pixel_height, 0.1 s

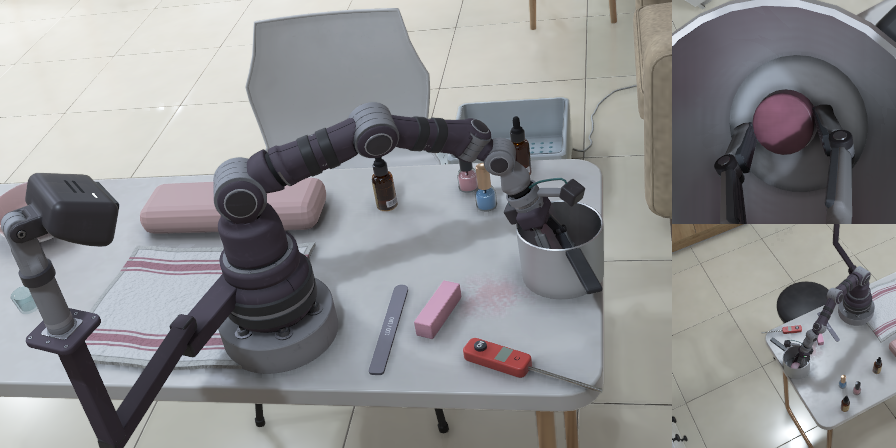R 166 880 1126, 38 92 -8, -40 8 -91, 44. Camera 908, -11 56 82, 98 19 0

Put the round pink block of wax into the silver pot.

R562256028499500500515
